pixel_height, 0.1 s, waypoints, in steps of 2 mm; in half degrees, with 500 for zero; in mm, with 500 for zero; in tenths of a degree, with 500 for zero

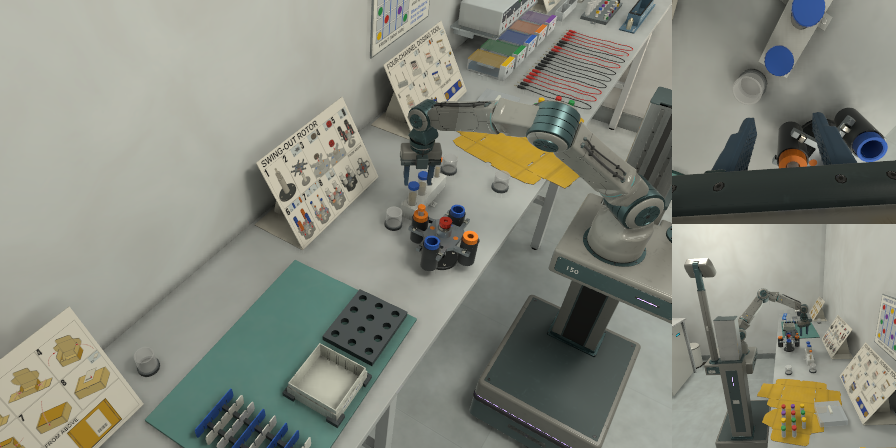R 229 1099 1337, 0 100 1, 100 0 0, 55. Base. Camera 2083, -1 69 72, 100 1 0

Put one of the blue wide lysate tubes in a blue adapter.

R415174488500504500500 B500500500
